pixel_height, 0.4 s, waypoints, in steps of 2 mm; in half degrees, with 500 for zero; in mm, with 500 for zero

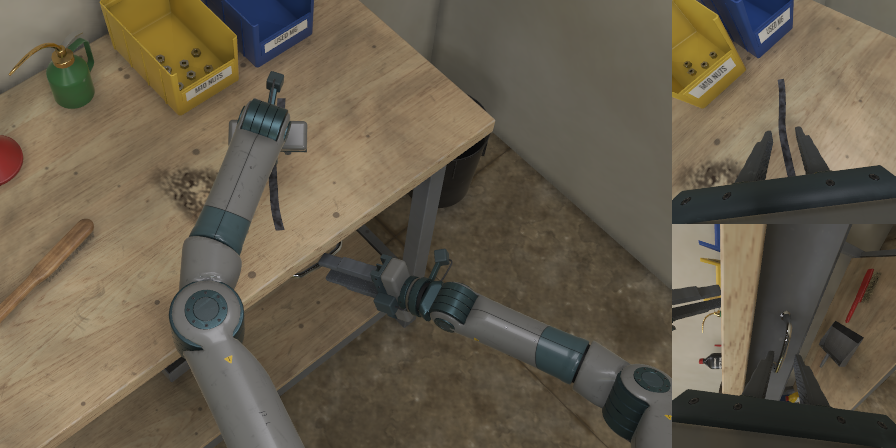R 21 1623 887, -81 34 47, 30 94 -17, 36. L -86 1487 1062, 1 88 47, 100 0 -1, 42. Camera 2427, 2 86 52, 100 -2 0

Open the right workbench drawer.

R317261397500500500500 L272154456500496500500
